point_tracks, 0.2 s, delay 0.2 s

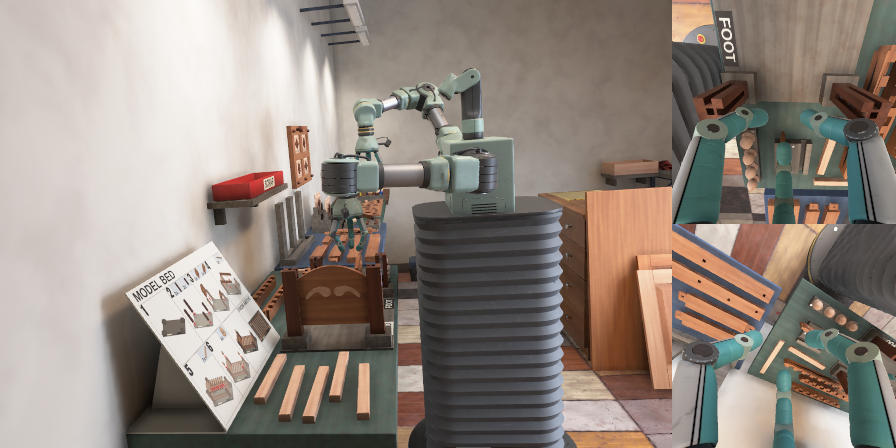R 123 -178 1919, 8 98 17, -12 18 -98, 52, tips 0 -34 147, 29 17 147, -29 17 147. L 45 68 1580, 8 99 14, -91 13 -40, 40, tips 0 28 146, 24 -14 147, -24 -14 146. Base. Camera 506, -8 -98 -17
0: (365.7, 142.8, 1.898)
1: (368.6, 174.4, 1.954)
2: (367.5, 176.1, 1.884)
3: (0.000, -0.034, 0.147)
4: (0.029, 0.017, 0.147)
5: (-0.029, 0.017, 0.147)
10: (346.5, 206.3, 1.563)
11: (340.8, 246.5, 1.568)
12: (358.4, 243.5, 1.592)
13: (0.000, 0.028, 0.146)
14: (0.024, -0.014, 0.147)
15: (-0.024, -0.014, 0.146)
base: (0.000, 0.000, 0.000)

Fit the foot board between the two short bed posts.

0: (365.7, 142.8, 1.899)
1: (368.6, 174.4, 1.954)
2: (367.5, 176.1, 1.884)
4: (0.030, 0.017, 0.147)
5: (-0.030, 0.017, 0.147)
10: (352.4, 209.4, 1.690)
11: (346.3, 246.0, 1.707)
12: (364.2, 244.2, 1.712)
14: (0.024, -0.014, 0.146)
